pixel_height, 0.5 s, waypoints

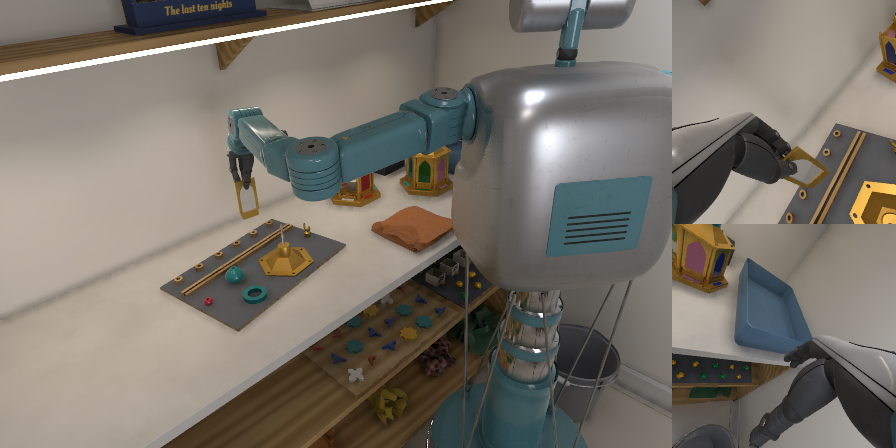R 662 591 1333, 0 100 0, -8 0 100, 96, tips 15 -12 123, 21 106 124, 4 106 125. L -263 507 1122, -2 100 4, 54 4 -84, 0, tips 15 -40 124, 22 -55 125, 4 -55 125. Base. Camera 733, -3 50 87, 100 6 0

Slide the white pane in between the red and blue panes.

R567162142 L298145265501551500499t501489496i499506498m500505498 B500500500
